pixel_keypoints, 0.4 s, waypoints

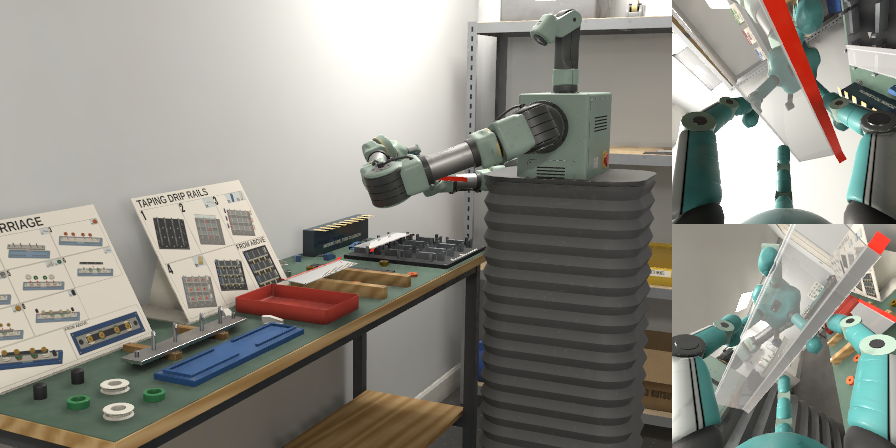R 208 -149 2547, -39 -9 -92, -10 99 -5, 106, tips 0 -61 147, 53 31 147, -52 30 147. L 186 -181 2547, 31 2 95, -5 100 -1, 84, tips 0 56 147, 40 -25 147, -40 -24 146. Base. Camera 505, 0 -99 -16

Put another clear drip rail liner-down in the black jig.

R583429499573393499569449500t500507500i491494500m509495500 L553399500562428500564382500t500495500i497504500m501502500 B500500500
